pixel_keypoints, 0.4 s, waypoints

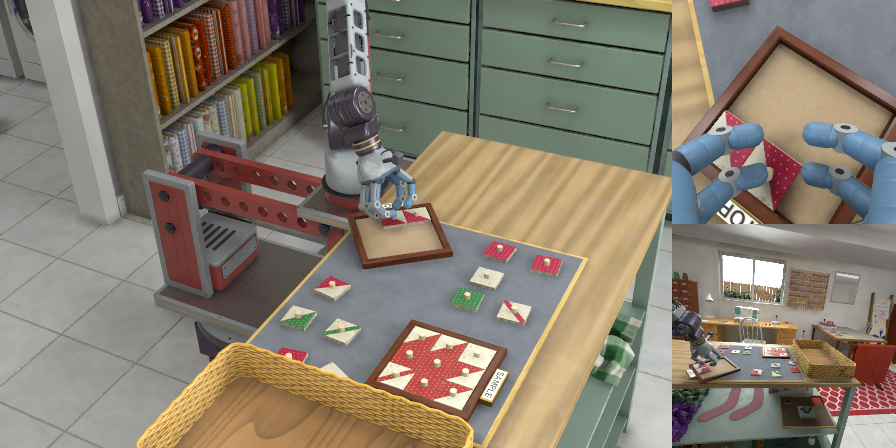R 131 -22 1974, 39 89 21, -70 44 -56, 29, tips 18 -23 131, 18 22 130, -18 22 130, -18 -22 130. Base. Camera 1154, -6 -83 -56

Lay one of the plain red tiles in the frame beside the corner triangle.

R512459443536538434517548441t500501499i500499500m500500500r500500500 B500500500
